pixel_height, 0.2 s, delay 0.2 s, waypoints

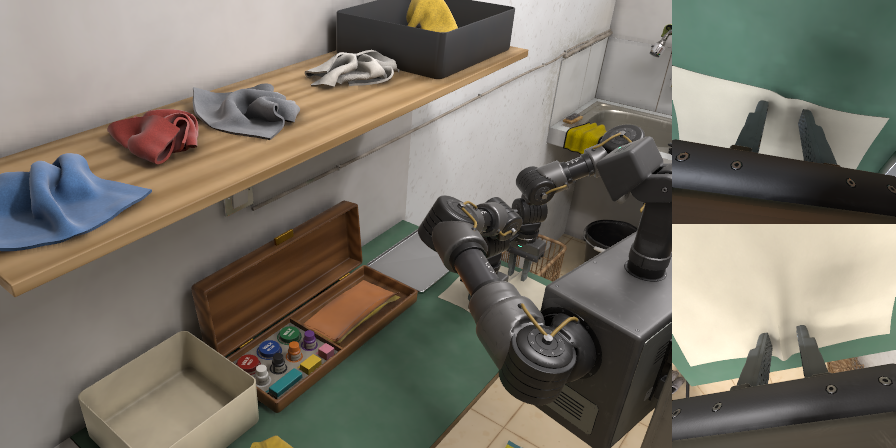R 518 1046 1463, 0 100 0, -75 0 66, 29. L 380 1046 1307, 0 100 0, -75 0 66, 36. Base. Camera 1060, 0 52 86, 100 0 0

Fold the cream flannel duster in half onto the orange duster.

R517274011500500501492 L478308011500500501485 B500500500
